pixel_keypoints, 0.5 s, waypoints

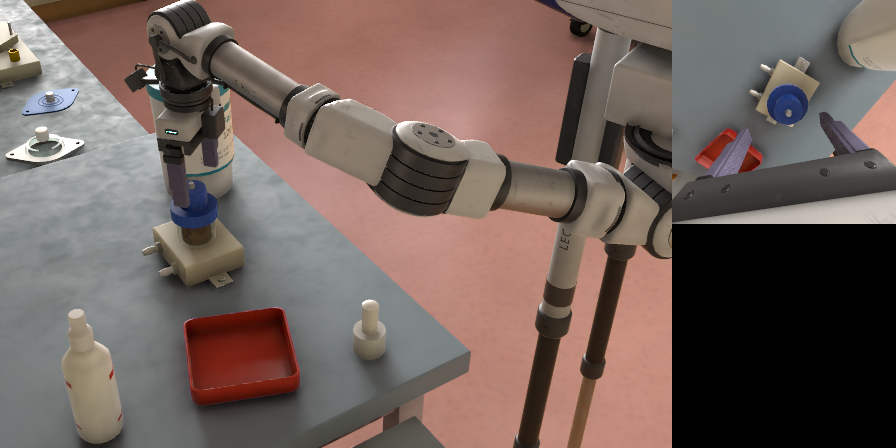R -197 -65 1277, 0 80 60, 27 -57 77, 95. Camera 845, 0 -81 -59

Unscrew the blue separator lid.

R338305518328447518365386515
